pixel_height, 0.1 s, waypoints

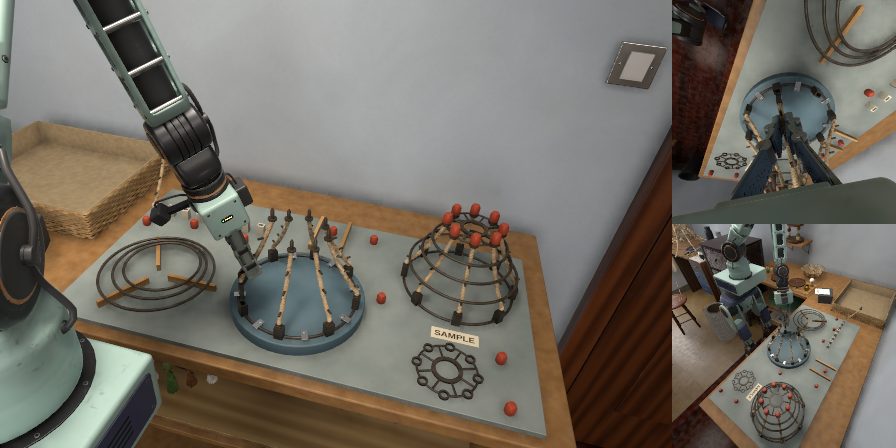R -108 541 632, 28 94 18, -52 0 85, 7. Base. Camera 686, 5 57 82, 100 -8 0

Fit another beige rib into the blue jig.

R249268136500500500493 B500499500
